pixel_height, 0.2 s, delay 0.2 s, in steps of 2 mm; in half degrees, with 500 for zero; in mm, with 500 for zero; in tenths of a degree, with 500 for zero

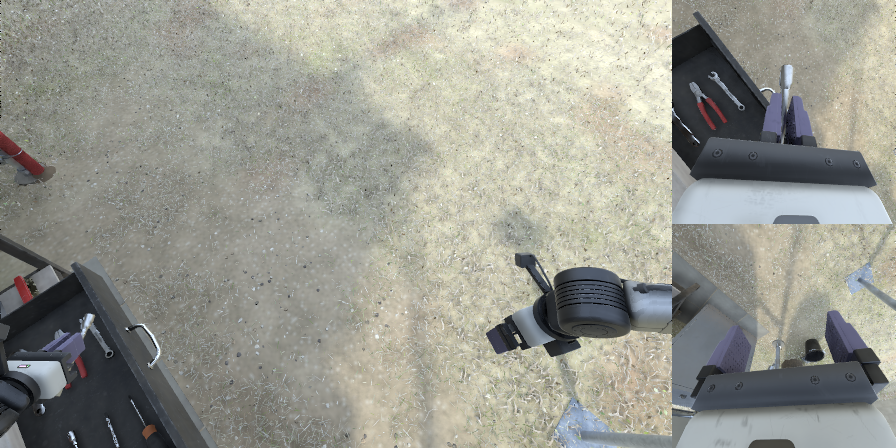R 332 575 126, 0 100 0, 96 0 30, 94. L -516 638 117, 1 65 76, 100 0 -1, 10. Base. Camera 1681, 0 85 52, 100 0 0

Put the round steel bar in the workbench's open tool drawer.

R521332553 L056361507501481500490 B500500500
